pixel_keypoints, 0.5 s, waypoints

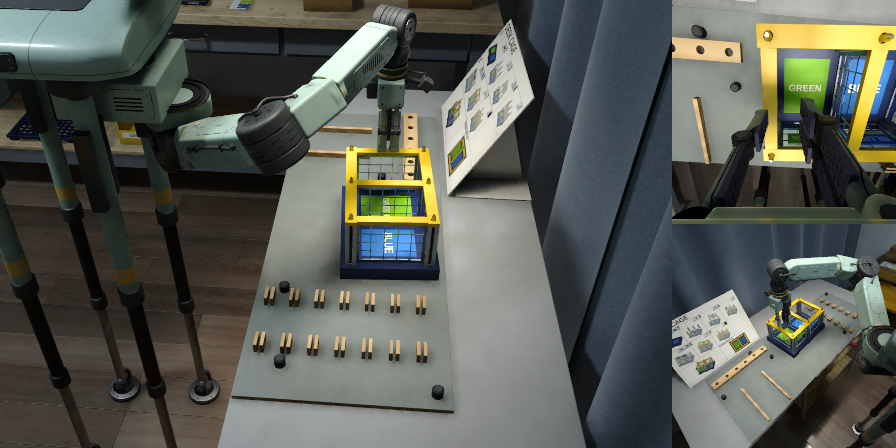R 108 -181 1442, 0 78 62, -1 62 -78, 34. Base. Camera 1767, 0 -78 -62

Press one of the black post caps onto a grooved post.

R549285571546348566547367568
